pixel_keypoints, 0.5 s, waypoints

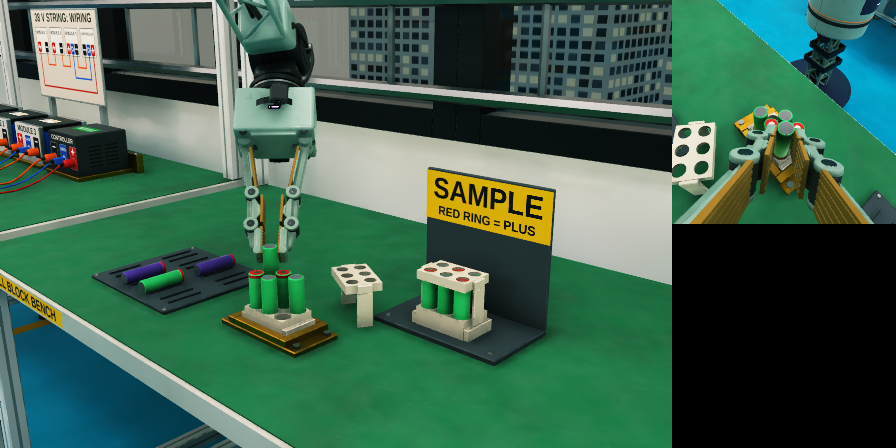R -89 26 1025, 0 89 -46, -100 1 2, 20. Camera 1231, -2 -96 -29

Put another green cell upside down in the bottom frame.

R439424500447533499423534499
